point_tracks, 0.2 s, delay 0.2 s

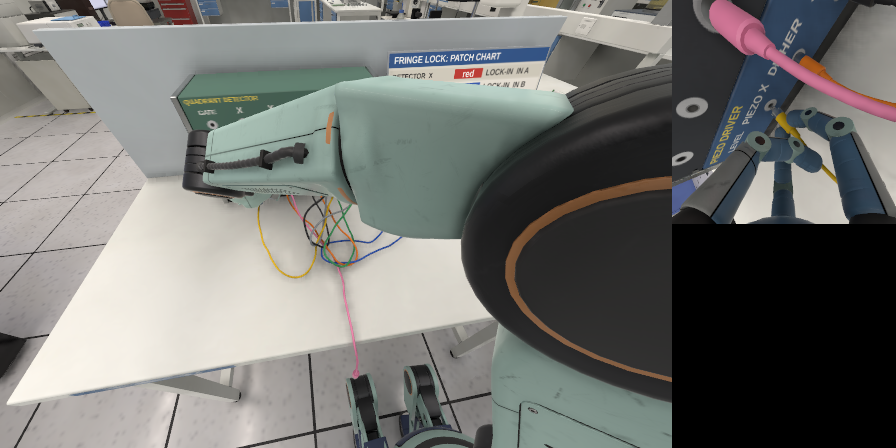R -184 -82 544, -11 -3 99, 12 99 4, 20, tips 0 29 108, 11 5 145, -11 5 145. Base. Head -9 49. Camera 1276, 0 -66 -75
0: (245.3, 181.6, 0.425)
1: (258.4, 181.0, 0.544)
2: (260.6, 197.4, 0.545)
3: (0.000, 0.029, 0.108)
4: (0.011, 0.005, 0.145)
5: (-0.011, 0.005, 0.145)
base: (0.000, 0.000, 0.000)
head: (-0.150, 0.851)

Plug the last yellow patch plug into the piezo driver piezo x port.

0: (245.8, 179.4, 0.430)
1: (259.0, 182.0, 0.549)
2: (260.4, 192.6, 0.550)
3: (0.000, 0.029, 0.109)
4: (-0.003, 0.004, 0.138)
5: (0.002, 0.004, 0.138)
head: (-0.153, 0.851)
